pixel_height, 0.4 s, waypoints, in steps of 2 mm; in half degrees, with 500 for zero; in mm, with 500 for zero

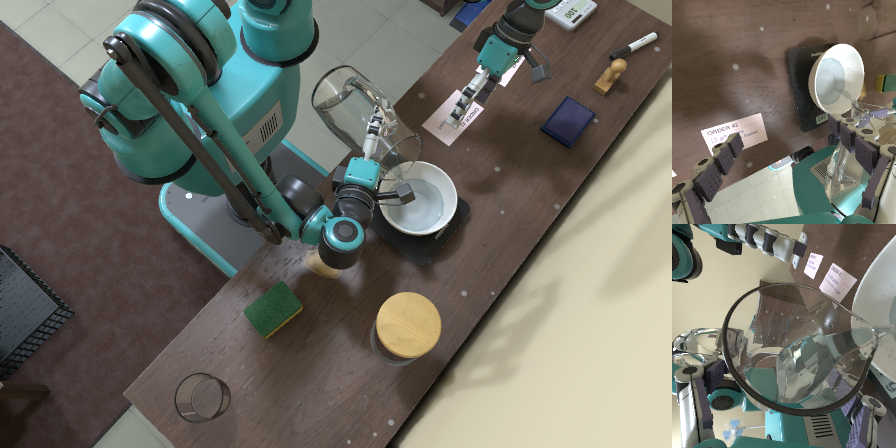R 76 805 477, 27 25 93, -5 97 -25, 104. L 245 821 525, -27 91 -32, -59 -42 -69, 116. Camera 1760, 0 94 34, 100 0 0

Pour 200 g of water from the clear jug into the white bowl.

R378129479502500501490 L465112470
